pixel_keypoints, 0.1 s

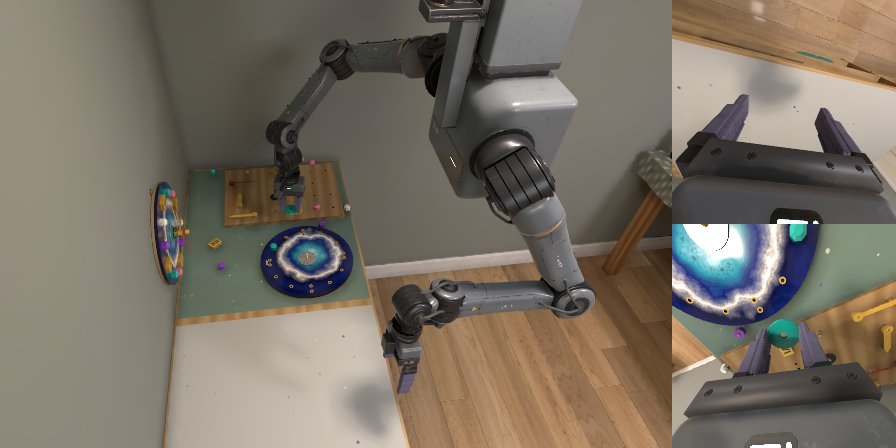R -150 -55 1638, -3 70 72, -99 -10 6, 41. L 142 344 1159, -9 83 56, 23 56 -80, 94. Base. Camera 1233, 3 -70 -71

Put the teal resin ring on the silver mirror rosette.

R459449472467491474452489474 L567663500
